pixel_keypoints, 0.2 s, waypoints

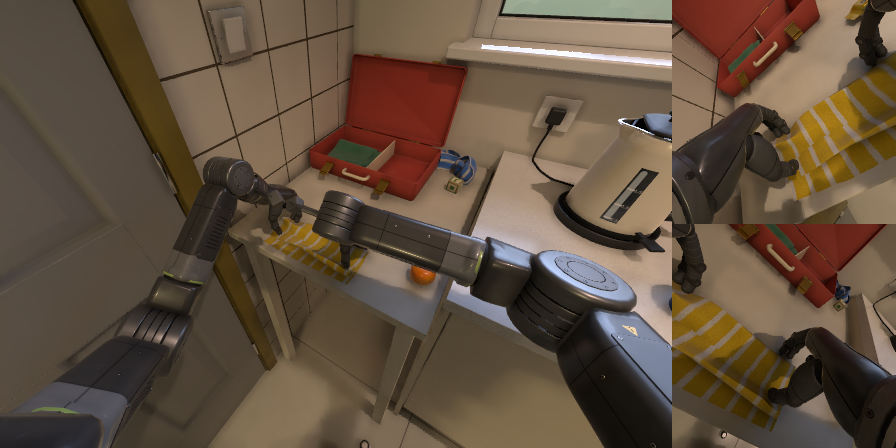R 42 64 636, 0 73 69, 48 -61 64, 57, tips 14 10 124, 24 82 125, 6 82 125, -10 40 66, -21 39 60. L -126 -2 712, 3 74 67, -58 56 -59, 44, tips 15 -16 124, 23 -73 125, 6 -77 125, -10 -41 62, -22 -40 56. Base. Head 13 38. Camera 1336, -2 -73 -68

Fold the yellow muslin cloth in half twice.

R519481499510554504524524496t500505500i500500500m500500500r500500500l500500500 L443439500443506503458488497t500498500i500500500m500500500r500500501l500500501 E500501
